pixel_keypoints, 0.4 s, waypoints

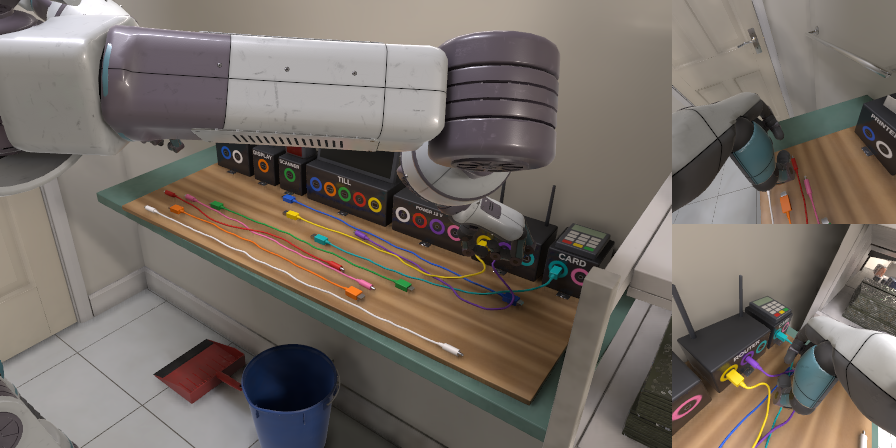R 297 66 1149, 12 70 70, 94 14 -30, 12, tips 24 35 133, 26 81 135, 9 55 92. L -403 -180 1458, 15 71 69, 83 30 -48, 11, tips 24 -36 133, 26 -81 135, 8 -54 93. Base. Camera 730, 0 -86 -51

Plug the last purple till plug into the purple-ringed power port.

R599448568585514560597512571t500500500i500500500m500500500 L313322499334387500327383498t500499499i500500500m500500500 B500500500
